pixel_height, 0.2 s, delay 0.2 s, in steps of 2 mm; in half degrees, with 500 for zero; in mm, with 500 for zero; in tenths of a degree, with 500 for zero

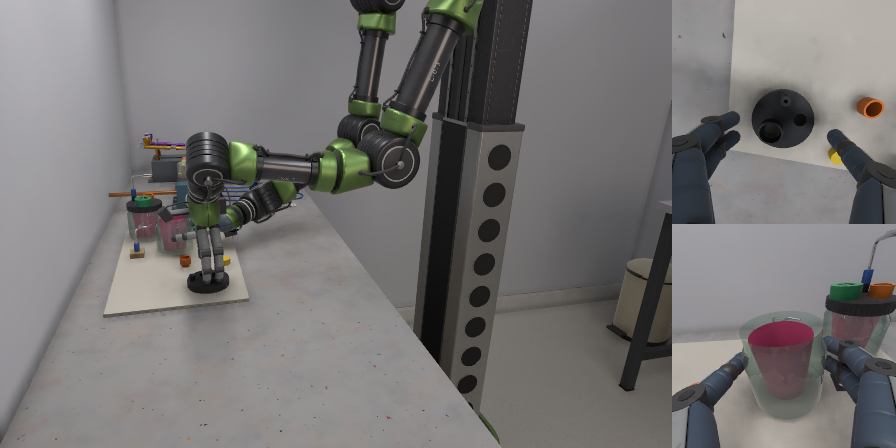R -359 406 1071, -93 17 -33, -34 -1 94, 78, tips 0 -47 145, 12 48 147, -12 47 147. L -245 407 893, 0 100 0, -41 0 91, 96, tips 0 57 146, 12 -56 147, -12 -56 147. Base. Camera 1312, 1 33 94, 100 -3 0

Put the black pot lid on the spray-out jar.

R177230452500500500485t500523497i500481498m500481498 L207274439500500500485t500492500i500508500m500508500 B500500500
